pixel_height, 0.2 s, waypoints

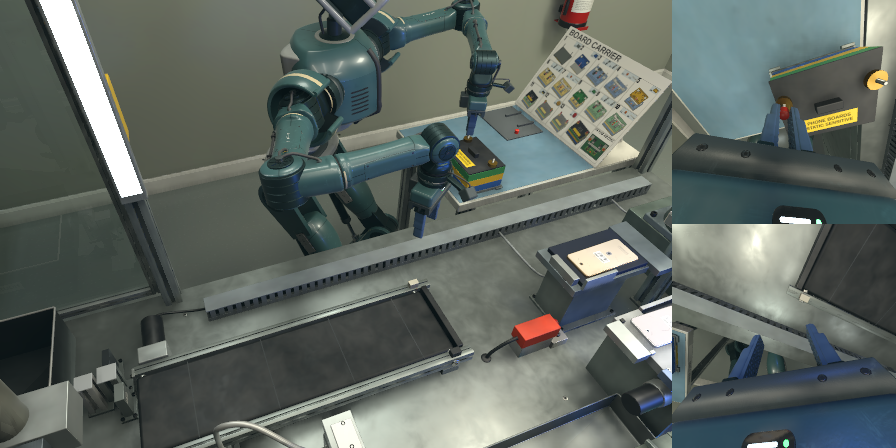R 191 735 767, -1 100 0, -55 -1 -84, 60. L 393 795 1231, 0 100 0, -17 0 -99, 13. Base. Camera 894, -1 69 72, 100 1 0

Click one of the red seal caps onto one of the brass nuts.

R425222160500500500500 L469130093500500500487 B500500500
